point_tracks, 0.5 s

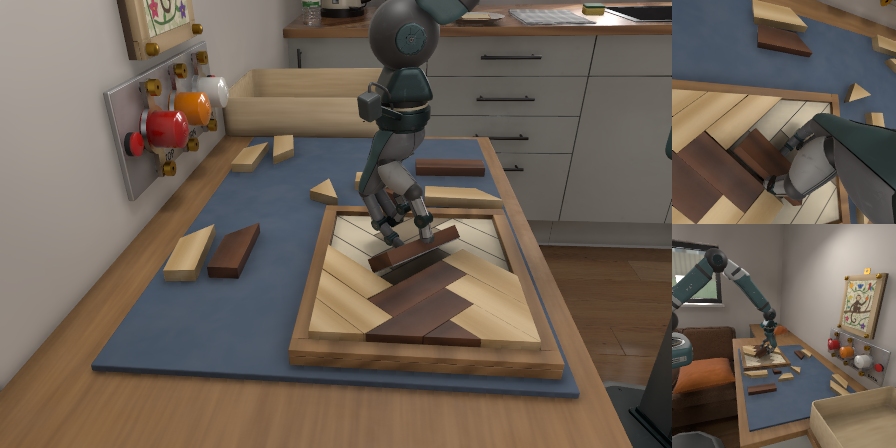R 92 17 639, 43 90 -2, -51 26 82, 21, tips 15 21 125, 15 72 125, 7 44 65. Base. Camera 382, -2 -88 -48
0: (368.1, 148.8, 0.641)
1: (420.8, 232.5, 0.622)
2: (399.6, 240.4, 0.656)
3: (0.015, 0.021, 0.125)
4: (0.015, 0.072, 0.125)
5: (0.007, 0.044, 0.065)
base: (0.000, 0.000, 0.000)

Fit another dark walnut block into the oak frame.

0: (366.8, 154.9, 0.645)
1: (415.1, 239.8, 0.632)
2: (401.7, 244.6, 0.654)
3: (0.016, 0.028, 0.124)
4: (0.016, 0.065, 0.124)
